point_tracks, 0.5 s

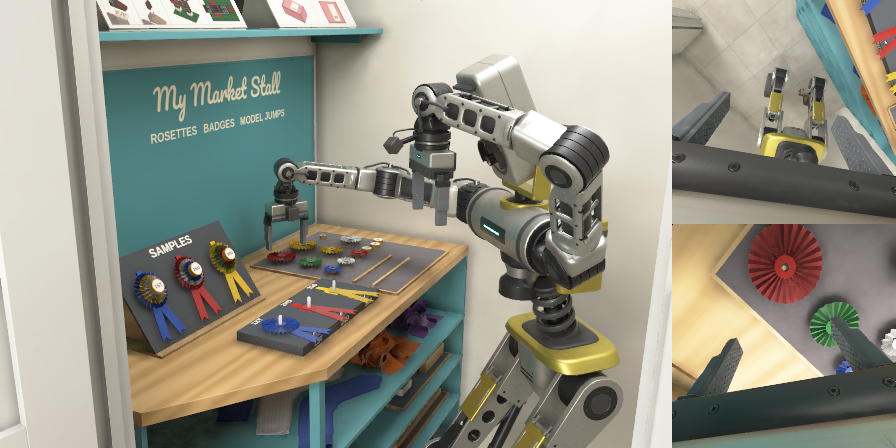R -139 53 1965, -2 95 31, 85 -15 50, 96. L 177 -25 1334, 0 96 28, -24 -27 93, 110. Base. Camera 1533, 0 -96 -27
0: (285.2, 200.8, 1.928)
1: (266.8, 245.3, 1.936)
2: (303.4, 238.7, 1.994)
10: (430.3, 147.3, 1.300)
11: (416.1, 201.6, 1.394)
12: (440.8, 218.8, 1.273)
base: (0.000, 0.000, 0.000)

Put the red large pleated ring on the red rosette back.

0: (279.7, 200.3, 1.992)
1: (262.4, 243.8, 1.997)
2: (298.2, 237.4, 2.055)
10: (430.3, 147.2, 1.300)
11: (416.1, 201.5, 1.394)
12: (440.8, 218.7, 1.273)
